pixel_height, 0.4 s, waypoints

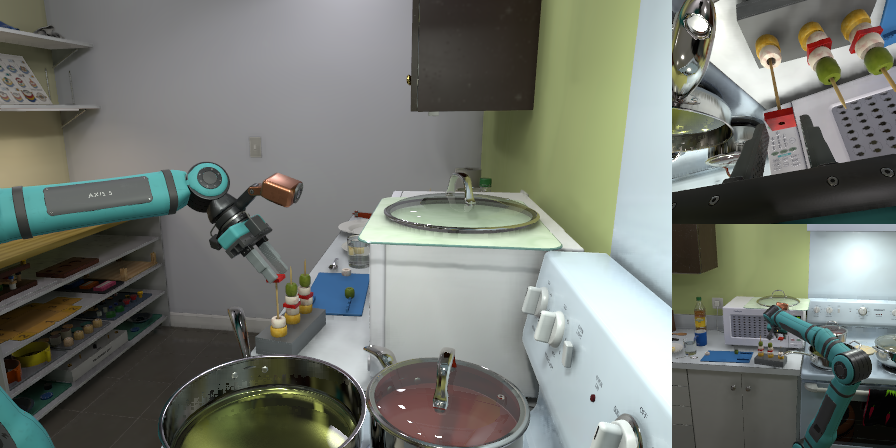R -126 316 923, 63 75 -21, 35 -3 94, 37. Base. Camera 491, 0 23 97, 100 2 0

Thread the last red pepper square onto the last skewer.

R275264190506500521500 B500500500
